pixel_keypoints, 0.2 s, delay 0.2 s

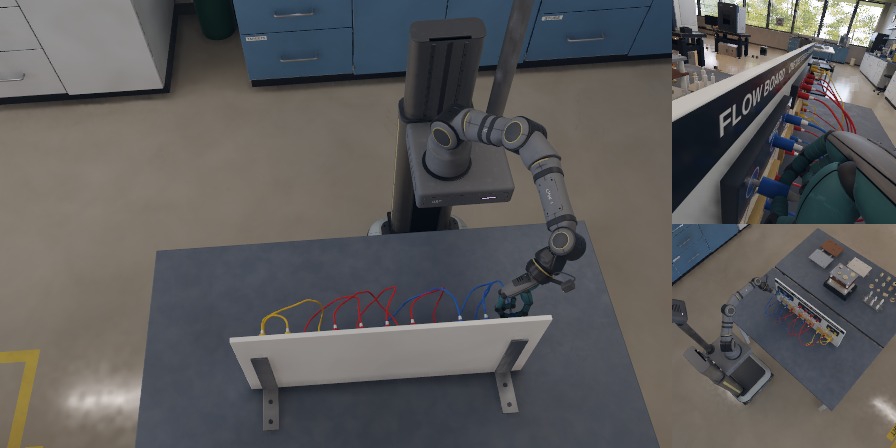R 407 220 1443, 0 92 39, -100 -2 6, 2, tips 12 28 90, 16 48 91, 5 38 53. Base. Camera 1574, -3 -54 -84

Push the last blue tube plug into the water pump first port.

R681574499677646495671644495t508529478i507474476m500500501
